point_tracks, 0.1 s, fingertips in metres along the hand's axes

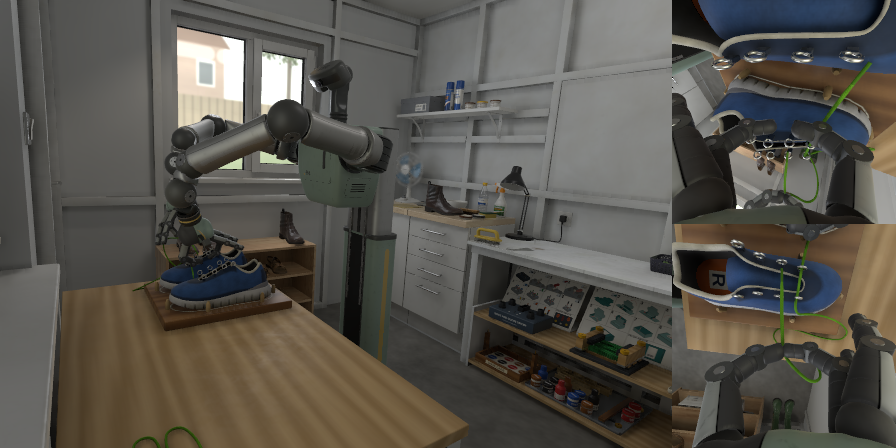R -470 43 1250, 12 99 -2, -71 7 -70, 0, tips 0 -8 130, 23 78 145, 0 5 132, -23 77 145. L -377 107 1159, 8 80 60, -82 39 -41, 15, tips 0 17 129, 23 -102 129, 0 -16 131, -23 -103 129. Base. Camera 1216, 5 -98 -17
0: (180.7, 198.7, 1.252)
1: (188.2, 236.3, 1.257)
2: (182.0, 237.0, 1.243)
3 thumb: (0.000, -0.008, 0.130)
4 index: (0.023, 0.078, 0.145)
5 middle: (0.000, 0.005, 0.132)
6 ring: (-0.023, 0.077, 0.145)
10: (193.1, 227.2, 1.087)
11: (199.5, 262.4, 1.152)
12: (211.0, 257.2, 1.166)
13 thumb: (0.000, 0.017, 0.129)
14 index: (0.023, -0.102, 0.129)
15 middle: (0.000, -0.016, 0.131)
16 ring: (-0.023, -0.103, 0.129)
base: (0.000, 0.000, 0.000)

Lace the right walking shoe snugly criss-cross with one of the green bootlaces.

0: (181.0, 199.3, 1.252)
1: (188.5, 237.0, 1.256)
2: (182.2, 237.6, 1.242)
3 thumb: (0.000, 0.002, 0.123)
5 middle: (0.000, -0.011, 0.121)
6 ring: (-0.023, 0.078, 0.145)
10: (193.2, 227.0, 1.087)
11: (199.6, 262.3, 1.152)
12: (211.1, 257.1, 1.166)
16 ring: (-0.023, -0.102, 0.130)
